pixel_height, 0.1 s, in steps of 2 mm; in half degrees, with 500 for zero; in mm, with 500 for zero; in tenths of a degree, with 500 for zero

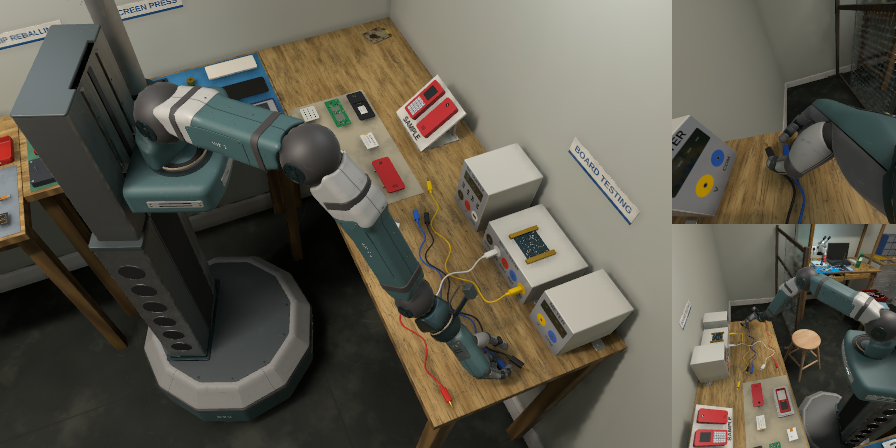R 317 1067 401, 81 55 19, 10 19 -98, 15, tips 15 25 124, 15 68 125, 6 43 75. Base. Camera 1908, -2 83 56, 100 2 0

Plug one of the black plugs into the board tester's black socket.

R511356414501494511501t500500500i500500500m500500500 B500500500
